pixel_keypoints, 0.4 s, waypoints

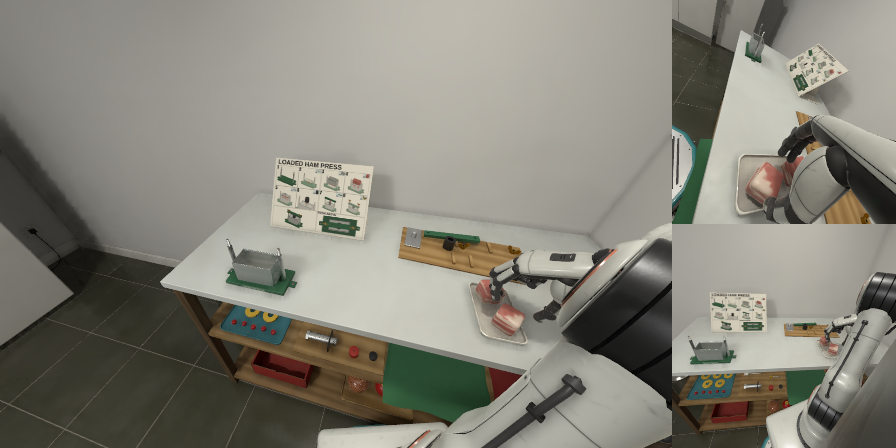R 477 208 610, 0 81 59, -69 -42 58, 72, tips 21 20 177, 33 113 178, 9 113 178, -14 57 94, -30 56 85. Base. Camera 625, 0 -81 -59

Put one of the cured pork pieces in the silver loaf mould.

R698585526693645527658614519t500500500i500500500m500500500r500500499l500500499 B500500500
